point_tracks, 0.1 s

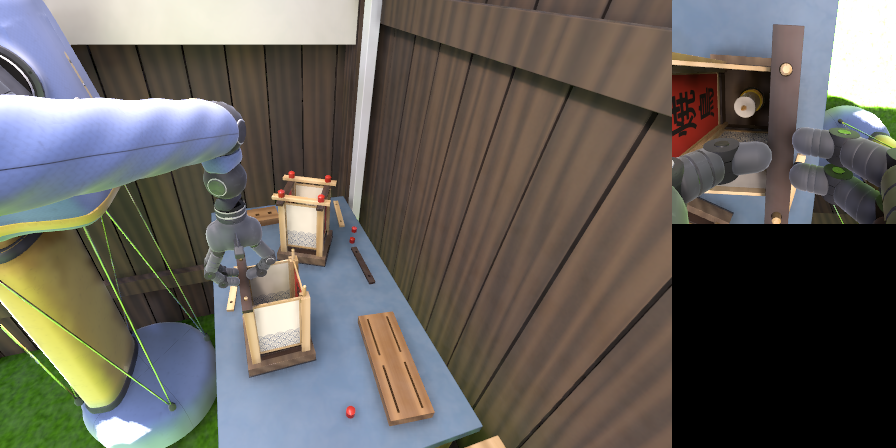R -218 126 778, -5 80 59, -95 14 -27, 14, tips 0 -21 159, 15 15 160, -15 15 160. Base. Camera 1626, 5 -80 -60
0: (234.5, 237.2, 0.707)
1: (248.8, 275.9, 0.783)
2: (233.6, 278.7, 0.774)
3: (0.000, -0.021, 0.159)
4: (0.015, 0.015, 0.160)
5: (-0.015, 0.015, 0.160)
base: (0.000, 0.000, 0.000)

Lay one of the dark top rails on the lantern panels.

0: (234.6, 238.7, 0.710)
1: (245.8, 277.7, 0.784)
2: (236.9, 279.3, 0.779)
3: (0.000, -0.014, 0.155)
4: (0.015, 0.010, 0.157)
5: (-0.015, 0.010, 0.157)
